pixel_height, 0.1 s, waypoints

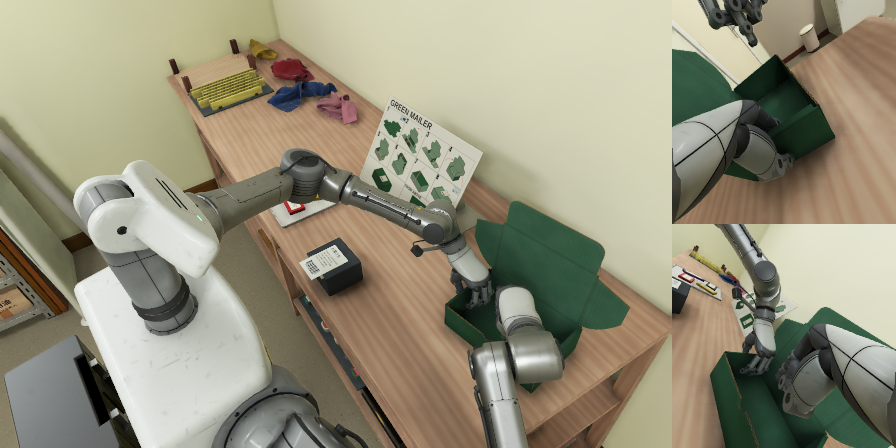R 240 856 601, 5 90 43, 12 -43 90, 0, tips 23 48 87, 19 52 135, 7 47 81, -11 43 73. L 205 985 740, 0 100 0, -65 0 76, 3, tips 17 -41 132, 25 -60 134, 6 -62 133, -12 -63 130. Base. Camera 1016, -9 68 73, 99 13 0

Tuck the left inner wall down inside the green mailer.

R475301138505510499500t500500499i500500500m500500499r500500499 L466301023499500499497t503473488i498513494m500506498r500501499 B500500500
